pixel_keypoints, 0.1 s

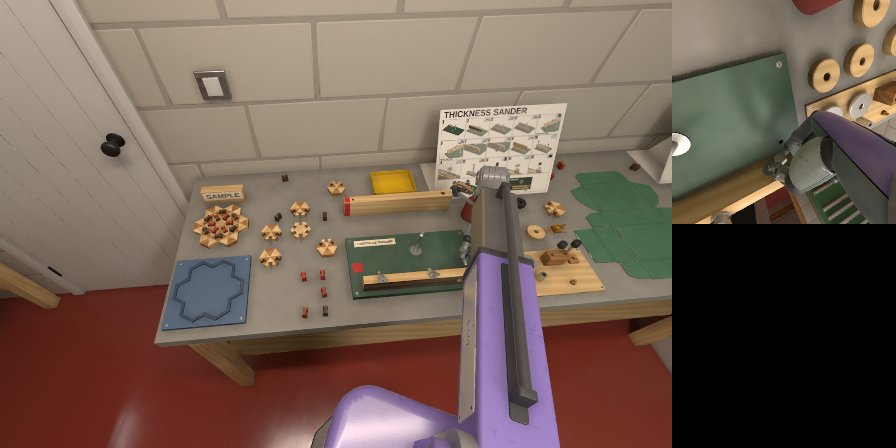R 367 96 889, -52 85 -3, 64 42 64, 0, tips 15 37 121, 16 64 122, 7 32 70, -7 29 64, -17 31 57. Base. Camera 829, 0 -60 -80

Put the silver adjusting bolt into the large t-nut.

R647496501625547502628551502t502514494i503485496m500500500r500500499l501500501 B500500500
